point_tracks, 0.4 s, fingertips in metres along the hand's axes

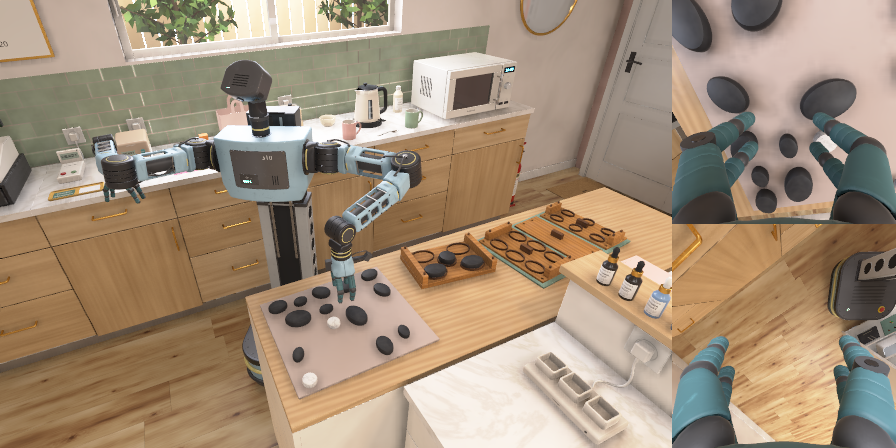R -833 -105 1583, 4 84 54, 99 5 -15, 112, tips 19 -66 131, 19 66 131, -19 66 131, -19 -66 131. L 22 202 1236, 5 83 55, 21 53 -82, 59, tips 19 37 131, 19 -38 131, -19 -38 131, -19 37 131. Base. Camera 916, -4 -84 -54
0: (113.5, 168.6, 1.518)
1: (108.7, 195.6, 1.593)
2: (139.1, 197.0, 1.573)
3 thumb: (0.019, -0.066, 0.131)
4 index: (0.019, 0.066, 0.131)
5 middle: (-0.019, 0.066, 0.131)
6 ring: (-0.019, -0.066, 0.131)
10: (340.7, 257.9, 1.170)
11: (345.3, 297.3, 1.203)
12: (339.5, 280.2, 1.268)
13 thumb: (0.019, 0.037, 0.131)
14 index: (0.019, -0.038, 0.131)
15 middle: (-0.019, -0.038, 0.131)
16 ring: (-0.019, 0.037, 0.131)
base: (0.000, 0.000, 0.000)

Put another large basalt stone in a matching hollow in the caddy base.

0: (113.4, 168.7, 1.519)
1: (108.7, 195.7, 1.594)
2: (138.9, 197.1, 1.574)
10: (299.0, 271.8, 1.139)
11: (304.1, 312.2, 1.171)
12: (300.7, 294.0, 1.237)
13 thumb: (0.019, 0.038, 0.131)
16 ring: (-0.019, 0.038, 0.131)
